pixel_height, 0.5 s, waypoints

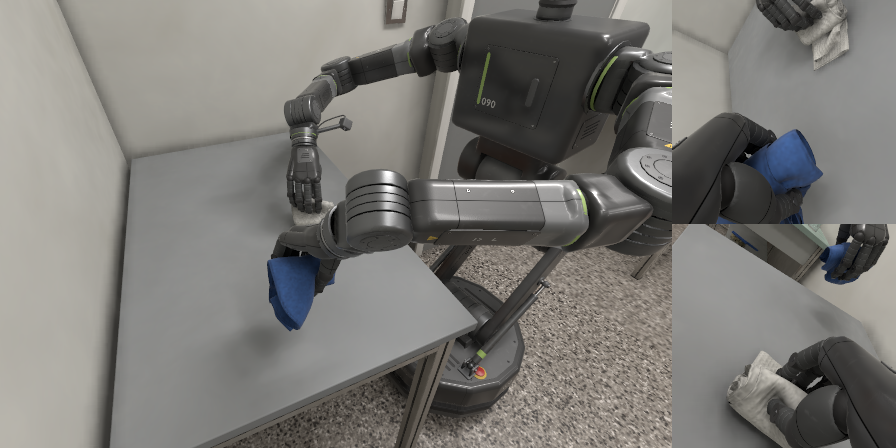R -56 469 667, 2 99 -13, 6 -13 -99, 5, tips 20 43 121, 25 64 126, 4 63 125, -12 59 122, -28 60 109. L -47 403 358, -27 95 -15, 49 0 -87, 16, tips 15 -32 124, 21 -63 125, 4 -63 125, -12 -58 122, -27 -60 110. Base. Camera 707, 0 62 78, 100 0 0

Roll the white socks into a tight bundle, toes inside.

R313214240604497509495t499527486i495478492m500486495r500496500l500498500 L306284303500500500499t500499500i500500500m500500500r500500500l500499500 B500500500
